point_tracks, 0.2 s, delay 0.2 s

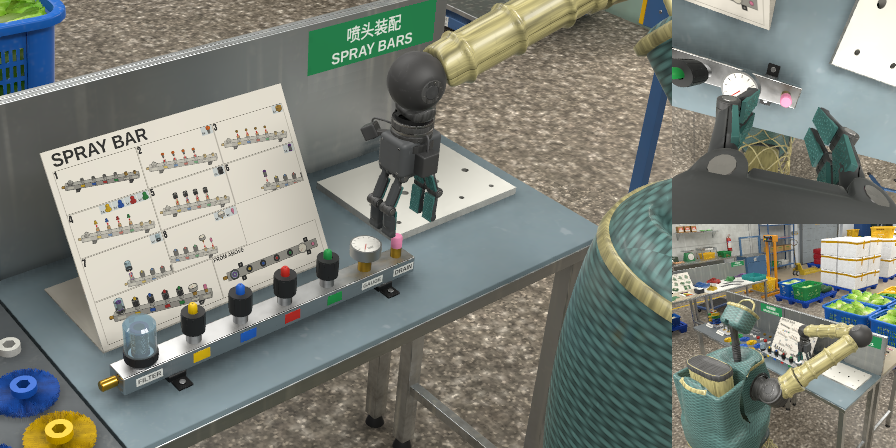R 105 -15 1756, -5 84 54, 78 -30 54, 71. Base. Camera 1050, 4 -84 -54
0: (408.9, 146.6, 1.691)
1: (380.1, 222.5, 1.732)
2: (423.7, 205.3, 1.781)
base: (0.000, 0.000, 0.000)

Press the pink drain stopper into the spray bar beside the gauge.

0: (434.6, 117.1, 1.623)
1: (404.4, 196.8, 1.663)
2: (448.7, 179.7, 1.712)
